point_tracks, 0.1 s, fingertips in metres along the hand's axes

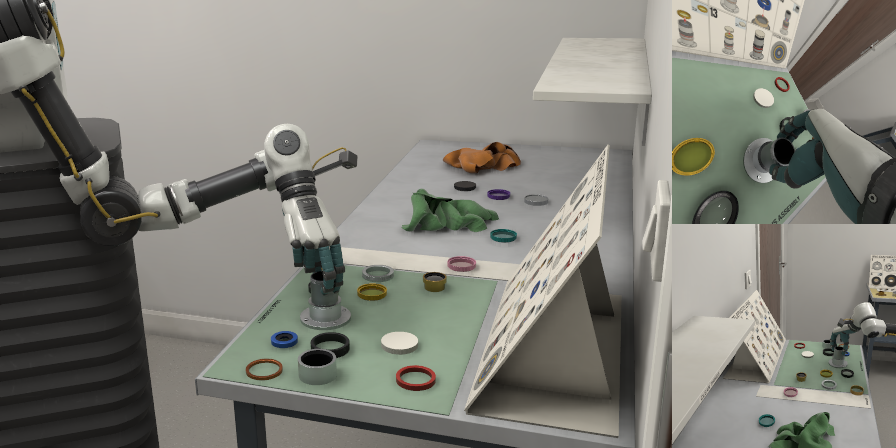R -19 91 1304, 4 94 35, 37 31 -88, 38, tips 15 19 124, 24 72 125, 6 72 125, -10 42 56, -22 42 51. Base. Camera 604, -3 -94 -34
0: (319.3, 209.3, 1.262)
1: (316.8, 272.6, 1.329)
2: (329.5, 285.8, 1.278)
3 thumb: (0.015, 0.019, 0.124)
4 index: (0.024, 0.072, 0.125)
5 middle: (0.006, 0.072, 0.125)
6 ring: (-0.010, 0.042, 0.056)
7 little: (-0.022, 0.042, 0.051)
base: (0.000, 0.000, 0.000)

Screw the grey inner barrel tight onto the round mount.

0: (319.6, 208.8, 1.263)
1: (321.3, 273.5, 1.324)
2: (324.0, 284.2, 1.284)
3 thumb: (0.018, 0.034, 0.122)
4 index: (0.023, 0.063, 0.124)
5 middle: (0.006, 0.066, 0.124)
6 ring: (-0.011, 0.042, 0.057)
7 little: (-0.021, 0.041, 0.052)
